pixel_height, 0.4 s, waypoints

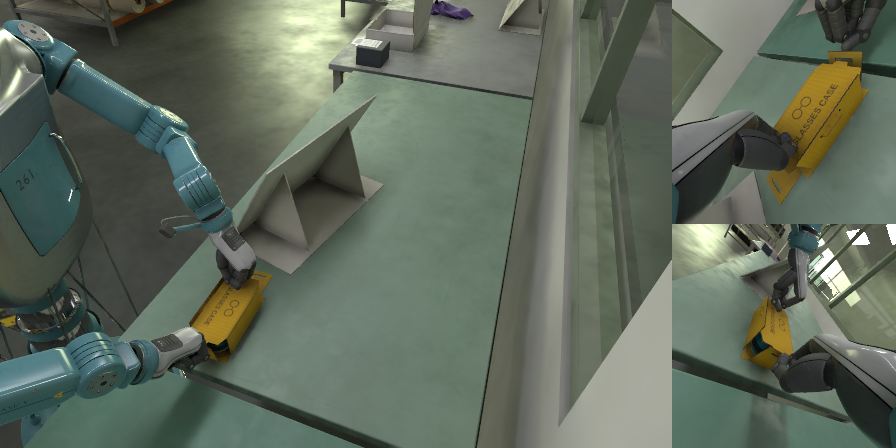R -248 758 469, 13 99 9, 67 -16 73, 0, tips 36 69 98, 21 42 64, 5 41 64. L -204 752 677, -12 98 13, -83 -17 54, 0, tips 35 -65 100, 21 -42 63, 5 -40 64. Base. Camera 799, 0 66 75, 100 -1 0

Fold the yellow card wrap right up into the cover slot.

R202356047500500500500t499498502i500500500m500500500 L236281040502500501500t502504505i500500501m500500500 B501500500
